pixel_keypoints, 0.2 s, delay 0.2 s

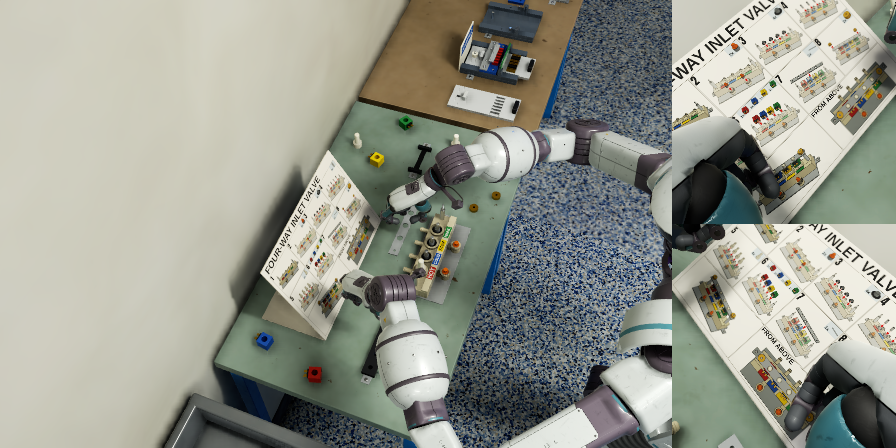R 190 -6 2030, 1 55 84, -100 4 -2, 13, tips 24 34 133, 26 82 136, 9 55 93. L 70 205 1859, 6 58 82, 73 53 -43, 27, tips 24 -25 133, 25 -92 135, 8 -54 93. Base. Camera 1772, -7 -57 -82

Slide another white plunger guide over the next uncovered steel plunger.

R556417533561456530547454532t500500500i501499500m500500500 L525582500534627499518609501t500500500i500501500m500500500 B500500500
